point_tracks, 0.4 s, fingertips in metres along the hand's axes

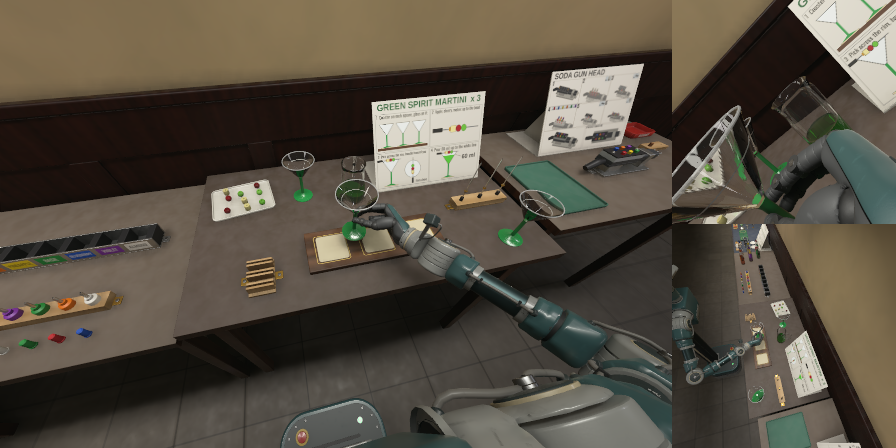R 59 -21 637, -97 -3 23, 17 -75 64, 6, tips 15 34 124, 24 54 126, 6 56 125, -10 43 56, -22 42 51. Base. Head -13 49. Camera 1414, 0 -65 -76
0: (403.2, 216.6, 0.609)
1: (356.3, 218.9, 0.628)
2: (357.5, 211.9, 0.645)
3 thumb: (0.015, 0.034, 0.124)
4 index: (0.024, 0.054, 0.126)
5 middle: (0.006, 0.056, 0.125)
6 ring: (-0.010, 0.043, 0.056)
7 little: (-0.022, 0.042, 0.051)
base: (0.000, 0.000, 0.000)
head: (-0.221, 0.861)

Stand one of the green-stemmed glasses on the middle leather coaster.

0: (427.4, 225.3, 0.610)
1: (380.1, 221.7, 0.640)
2: (381.5, 216.5, 0.652)
3 thumb: (0.019, 0.046, 0.121)
4 index: (0.022, 0.048, 0.123)
5 middle: (0.005, 0.050, 0.122)
7 little: (-0.021, 0.042, 0.051)
head: (-0.223, 0.860)
